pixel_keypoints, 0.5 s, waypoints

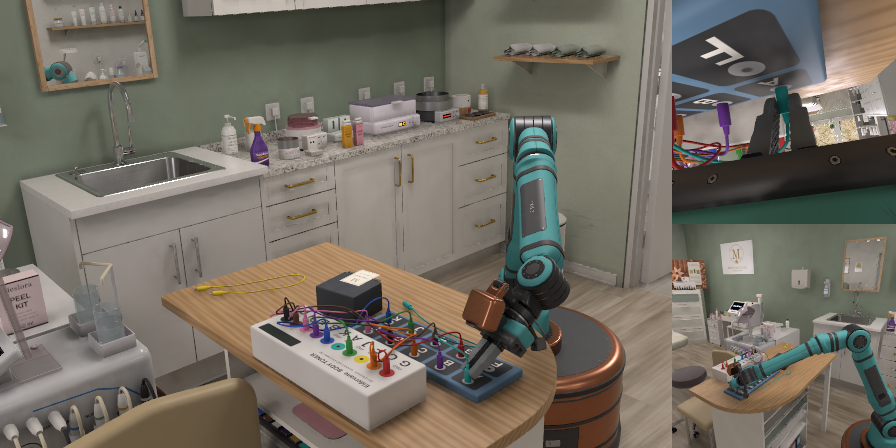R 260 278 1316, -67 72 -17, 49 25 -84, 12. Base. Camera 740, -6 -95 -32

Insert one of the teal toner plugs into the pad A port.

R671645498625708504641724495 B500500500
